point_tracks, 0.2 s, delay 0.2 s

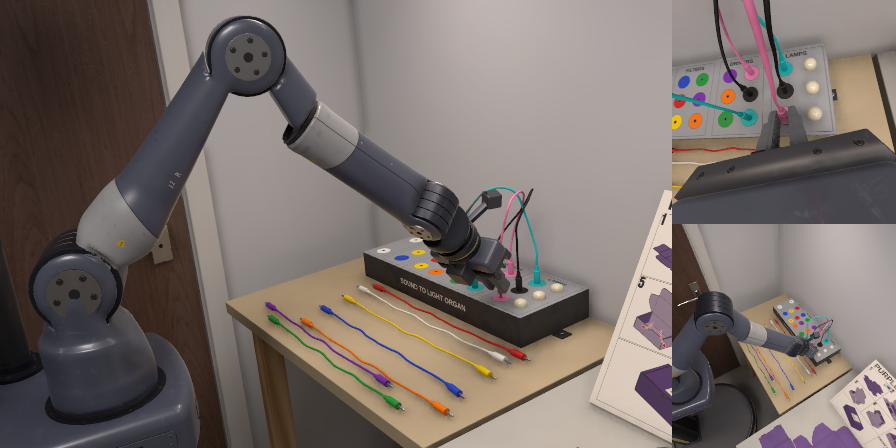R 262 97 1164, 58 52 63, 68 13 -72, 15. Base. Camera 554, -11 -95 -30
0: (461.5, 245.6, 1.088)
1: (486.7, 280.2, 1.176)
2: (504.5, 284.2, 1.151)
base: (0.000, 0.000, 0.000)

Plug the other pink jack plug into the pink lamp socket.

0: (461.9, 245.4, 1.088)
1: (490.8, 280.8, 1.171)
2: (501.0, 283.2, 1.157)
